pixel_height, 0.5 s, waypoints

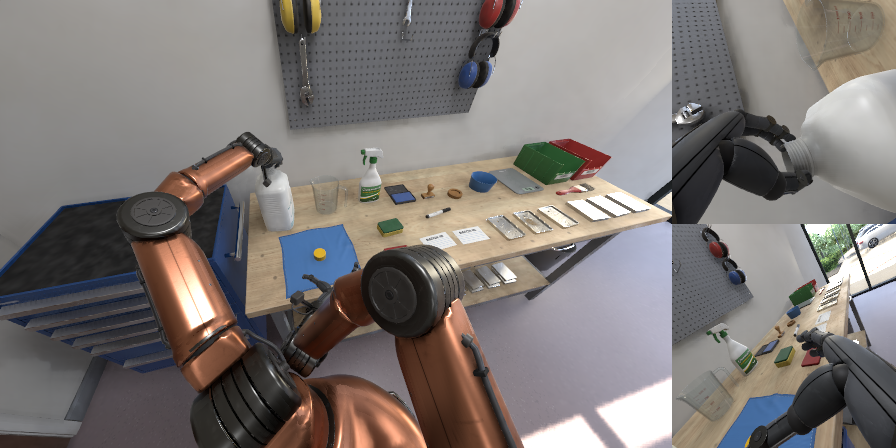R -15 512 348, -25 15 96, 97 0 25, 81, tips 13 -31 89, 18 110 89, 4 111 91, -11 111 88. L -244 426 727, -51 72 46, -67 0 -74, 33, tips 14 -17 105, 22 -62 106, 7 -64 105, -8 -36 47. Camera 697, 0 70 71, 100 0 0

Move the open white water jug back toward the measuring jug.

R329267187500499500500t500500500i500500499m500500500r500500500 L269167264501500500485t498470489i497517496m498515495r500500500
